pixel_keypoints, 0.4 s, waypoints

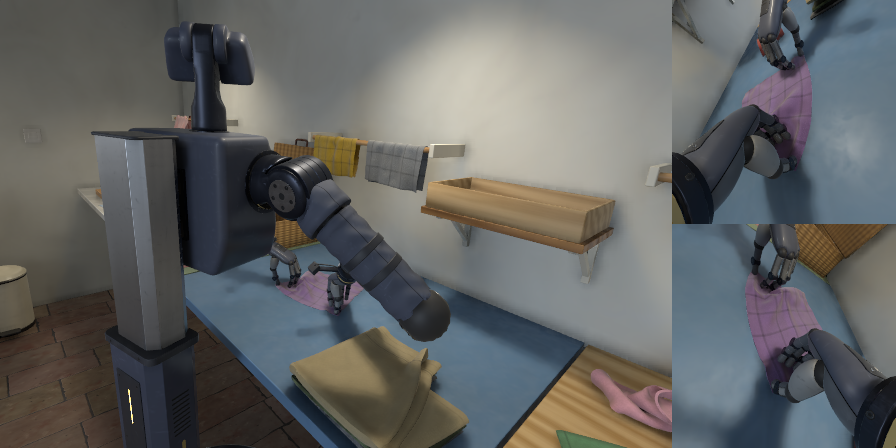R -4 246 1110, -6 95 31, -23 -32 92, 28, tips 15 25 125, 21 68 125, 4 68 125, -12 68 122, -27 71 109. L -175 198 1247, -1 96 27, -97 -7 22, 28, tips 15 -24 125, 21 -67 126, 4 -68 126, -13 -68 122, -28 -70 109. Base. Camera 556, 5 -96 -27

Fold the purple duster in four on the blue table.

R500567501499626507497617496t500508500i500494500m500494500r500490500l500492500 L447537501443587500452588502t500493500i500509500m500509500r500510500l500508500 B500500500
